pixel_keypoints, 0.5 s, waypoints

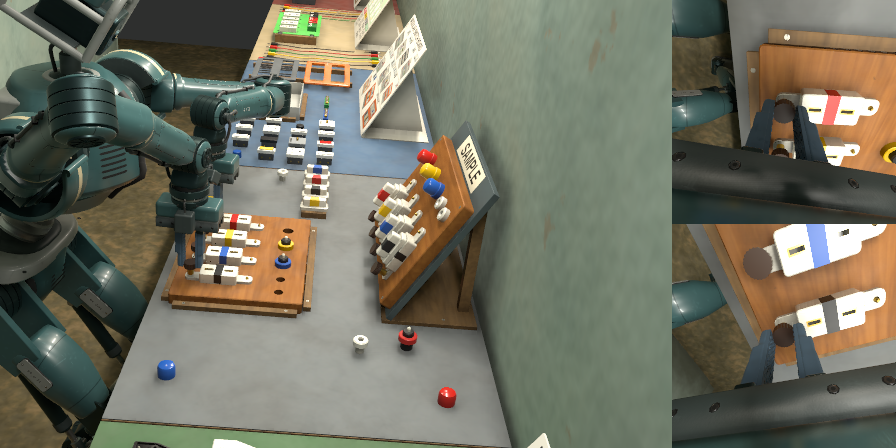R -265 64 1420, -8 88 47, 99 12 -5, 21. L -261 -32 1606, -8 88 47, 98 15 -12, 22. Base. Camera 1595, 8 -88 -46

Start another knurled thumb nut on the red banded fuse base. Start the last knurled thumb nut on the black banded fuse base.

R354462502340554492370547510 L374394501387472508360476492 B500500500
